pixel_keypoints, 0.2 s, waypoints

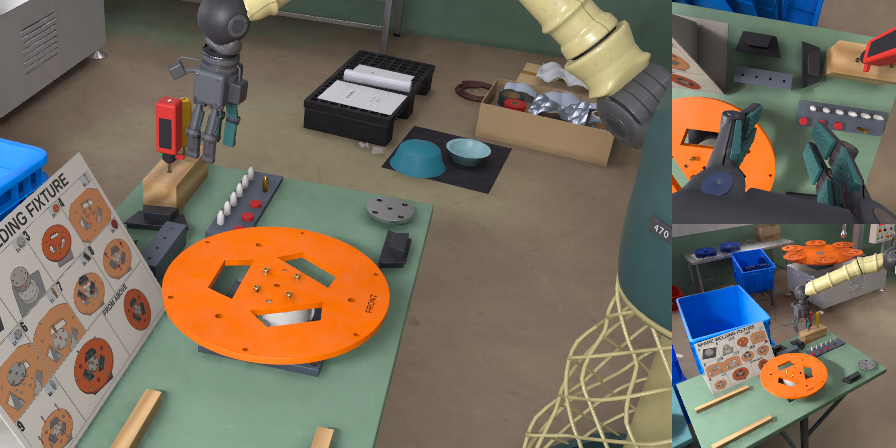R -218 -142 1534, -16 84 52, 35 -45 82, 66. Base. Camera 911, 9 -86 -51

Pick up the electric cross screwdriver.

R365251526350357525372332524 B500500500
